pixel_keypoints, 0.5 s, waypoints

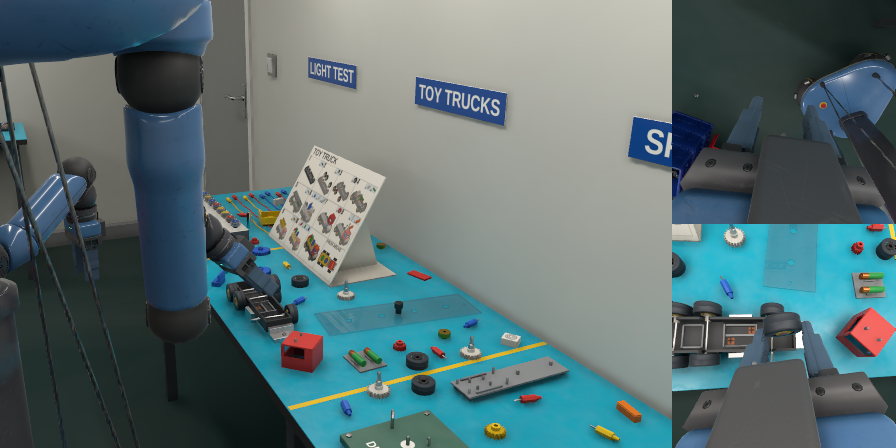R -148 130 1424, 64 64 43, 51 6 -86, 42. L -556 105 1523, -1 95 31, 63 25 -73, 52. Base. Camera 668, 1 -95 -31

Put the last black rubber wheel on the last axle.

R361567491397610495405624501 L247493500 B500500500
